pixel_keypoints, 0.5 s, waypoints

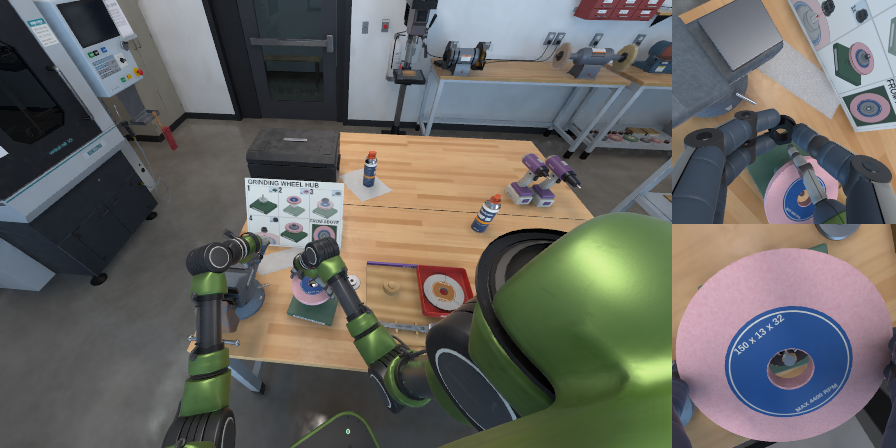R -82 214 887, 9 70 71, 89 27 -38, 126, tips 0 -84 139, 12 85 140, -12 85 139. L -250 101 815, -2 30 95, 67 -70 24, 10, tips 0 15 144, 12 -12 147, -12 -13 147. Base. Camera 1835, 0 -68 -74

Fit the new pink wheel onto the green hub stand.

R471569527460585525494608526t500523509i500475509m500478508 L410534500424542498420549501t500491497i500507497m500509496
